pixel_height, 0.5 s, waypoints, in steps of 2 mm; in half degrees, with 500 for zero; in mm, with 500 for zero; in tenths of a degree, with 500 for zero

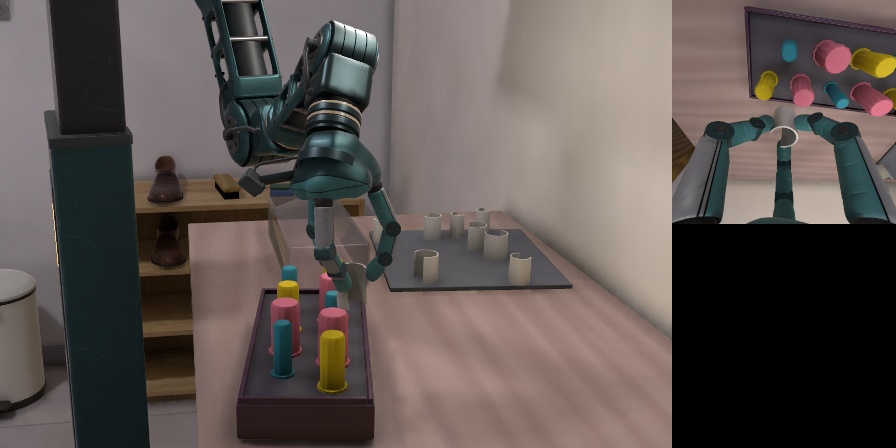R 19 329 905, 16 99 -2, 38 -4 92, 28, tips 0 -23 152, 20 11 152, -20 11 152. Base. Camera 1279, 0 29 96, 100 -1 0

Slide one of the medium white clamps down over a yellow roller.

R333294468499506501485t500510496i487492493m514492493 B500500500
